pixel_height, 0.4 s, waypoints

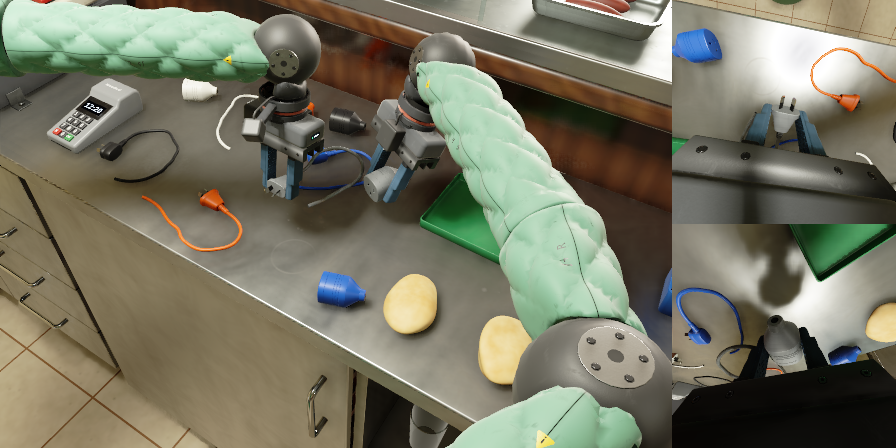R 74 628 687, -34 93 -11, 51 8 -86, 41. L -81 600 656, -9 99 -13, -80 1 60, 35. Camera 698, 0 72 69, 100 0 0

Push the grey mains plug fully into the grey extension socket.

R384152143534480489490 L284160153457479519490
